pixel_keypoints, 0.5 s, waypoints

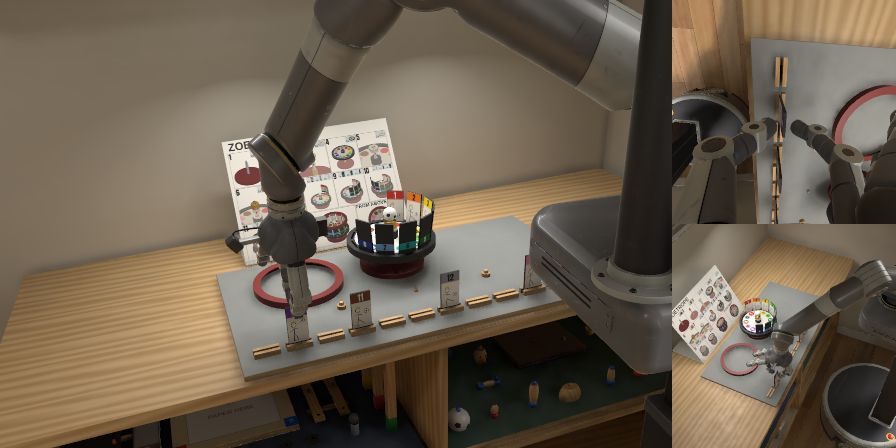R -72 131 1069, 4 87 50, -30 -47 83, 16, tips 0 -21 176, 30 124 157, 0 19 178, -30 125 157. Base. Camera 1414, -7 -91 -40

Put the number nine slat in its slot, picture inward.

R455539510460630516457620504t500507500i500501499m500491500r500500500 B500500500
